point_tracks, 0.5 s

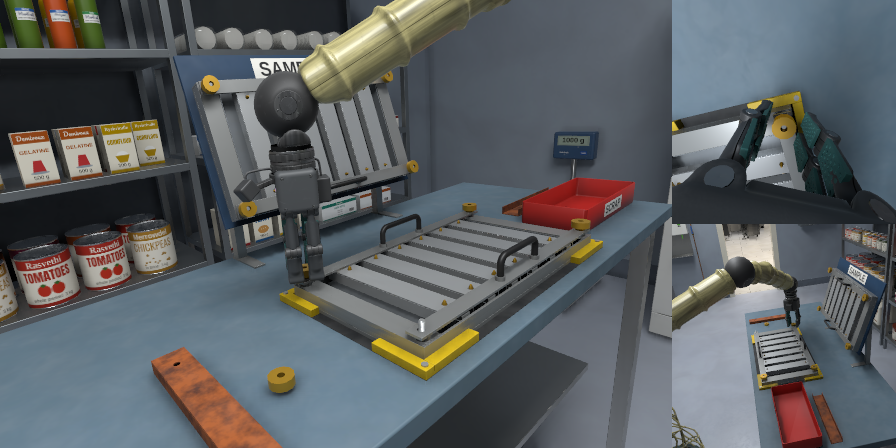R -49 59 632, 8 95 29, -18 -27 94, 40. Base. Camera 295, -8 -95 -29
0: (294.3, 184.5, 0.597)
1: (305.2, 270.0, 0.604)
2: (300.8, 255.4, 0.661)
base: (0.000, 0.000, 0.000)

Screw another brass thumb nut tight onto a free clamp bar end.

0: (294.8, 185.1, 0.597)
1: (322.2, 263.9, 0.622)
2: (284.9, 262.3, 0.640)
